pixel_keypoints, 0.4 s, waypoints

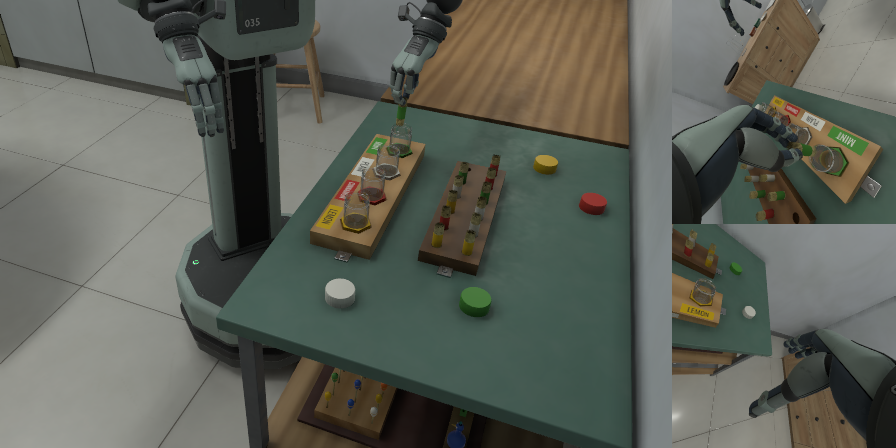R -202 -171 927, -3 79 61, 48 55 -69, 81, tips 13 -10 103, 18 89 104, 3 90 105, -11 90 102. L 130 -248 1167, -3 79 62, 60 -48 64, 10, tips 13 -26 105, 20 -47 106, 5 -50 106, -9 -35 51. Base. Camera 667, 3 -79 -61

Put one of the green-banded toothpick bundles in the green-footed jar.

R361221500359315500381355500 L566227505566313503561318509t500495499i500502500m500501499r500500500 B500500500
